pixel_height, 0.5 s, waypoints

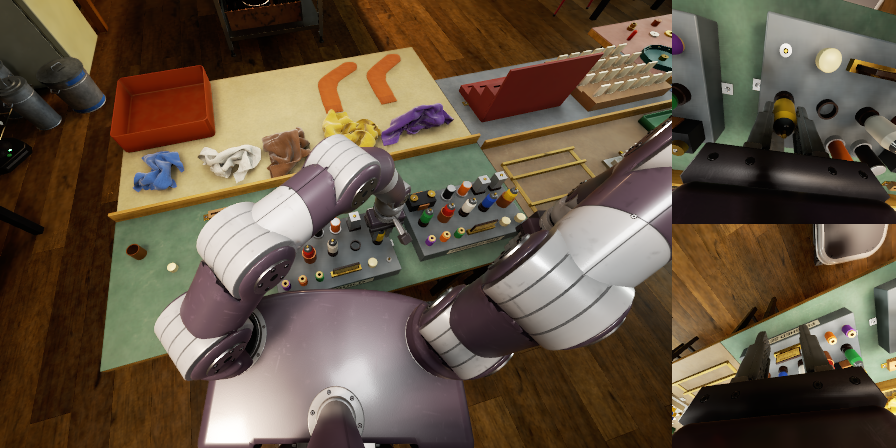R 448 634 263, 1 100 1, -100 1 -1, 41. L 129 757 368, 0 100 1, -96 0 -27, 29. Base. Head 0 62. Camera 866, 0 88 47, 100 0 0

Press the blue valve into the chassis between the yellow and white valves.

R520249231 L379232110500500500512 B500500500 E500500
